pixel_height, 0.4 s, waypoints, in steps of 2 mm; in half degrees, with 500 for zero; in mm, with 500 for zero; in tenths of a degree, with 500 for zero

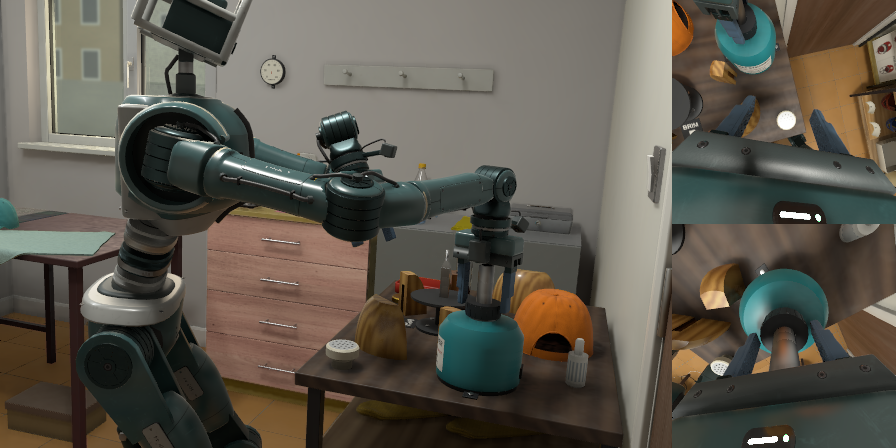R 278 338 1153, 0 100 -1, 78 -1 -62, 71. L 78 238 1191, 34 88 -33, -71 1 -71, 77. Base. Camera 1284, 1 18 98, 100 -5 0

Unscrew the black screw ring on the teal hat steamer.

R483300474500500500460 L372236523500500500500 B500500500
